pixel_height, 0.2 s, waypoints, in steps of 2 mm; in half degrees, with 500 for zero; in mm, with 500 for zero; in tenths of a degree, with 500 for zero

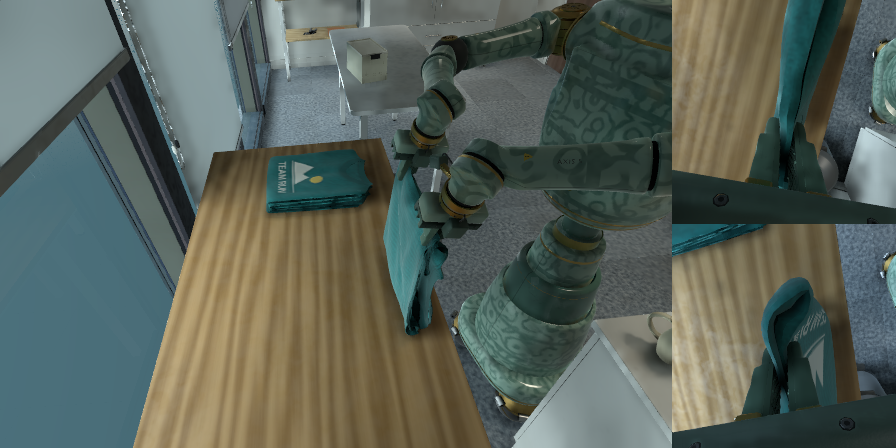R 141 526 738, -22 94 25, 97 20 12, 8. L 161 526 523, -21 94 25, 98 19 11, 8. Base. Camera 1617, -3 68 74, 100 4 0

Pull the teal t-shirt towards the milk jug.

R404168555500500498498 L429231555500500498496 B500500500
